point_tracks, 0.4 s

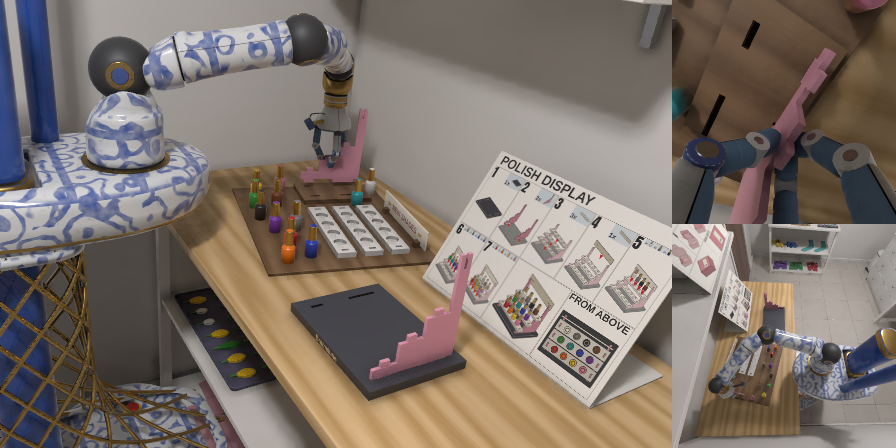R -17 -162 1612, -10 90 43, -32 -44 84, 1, tips 0 -11 145, 5 5 145, -5 5 144. Base. Camera 626, 10 -90 -42
0: (333.0, 115.7, 1.561)
1: (329.5, 161.9, 1.604)
2: (327.1, 159.2, 1.621)
3: (0.000, -0.011, 0.145)
4: (0.005, 0.005, 0.145)
5: (-0.005, 0.005, 0.144)
base: (0.000, 0.000, 0.000)

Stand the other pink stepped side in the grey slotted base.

0: (331.4, 104.6, 1.479)
1: (330.4, 156.1, 1.508)
2: (323.1, 148.6, 1.554)
3: (0.000, 0.019, 0.124)
4: (-0.026, -0.016, 0.115)
5: (0.024, -0.014, 0.114)
